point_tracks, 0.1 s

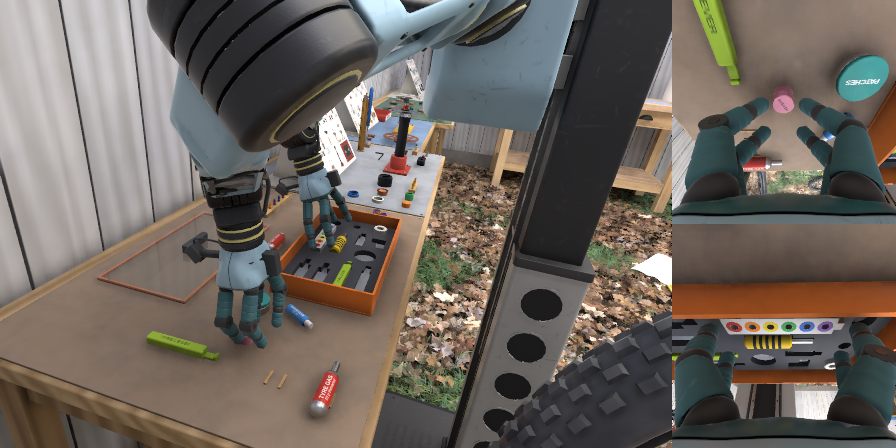R -9 13 879, 31 90 29, 28 -38 88, 112, tips 19 -74 127, 19 74 126, -19 67 130, -19 -67 130. L -113 147 592, 7 92 38, 32 -38 87, 30, tips 18 23 131, 19 -23 131, -19 -23 131, -19 23 131. Base. Camera 422, 8 -90 -42
0: (312.4, 176.3, 0.844)
1: (321.2, 241.9, 0.821)
2: (339.0, 217.5, 0.937)
3: (0.019, -0.074, 0.127)
4: (0.019, 0.074, 0.126)
5: (-0.019, 0.067, 0.130)
6: (-0.019, -0.067, 0.130)
10: (243.3, 250.6, 0.546)
11: (264.7, 315.4, 0.613)
12: (247.6, 336.1, 0.570)
13: (0.018, 0.023, 0.131)
14: (0.019, -0.023, 0.131)
15: (-0.019, -0.023, 0.131)
16: (-0.019, 0.023, 0.131)
base: (0.000, 0.000, 0.000)

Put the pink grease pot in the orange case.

0: (314.4, 167.7, 0.839)
1: (323.7, 233.5, 0.817)
2: (340.9, 209.8, 0.933)
3: (0.019, -0.073, 0.127)
4: (0.019, 0.073, 0.127)
5: (-0.019, 0.072, 0.128)
6: (-0.019, -0.072, 0.127)
10: (243.5, 251.4, 0.547)
11: (263.1, 318.0, 0.609)
12: (249.5, 334.7, 0.575)
13: (0.018, 0.019, 0.130)
14: (0.019, -0.016, 0.129)
15: (-0.019, -0.016, 0.129)
16: (-0.019, 0.015, 0.129)
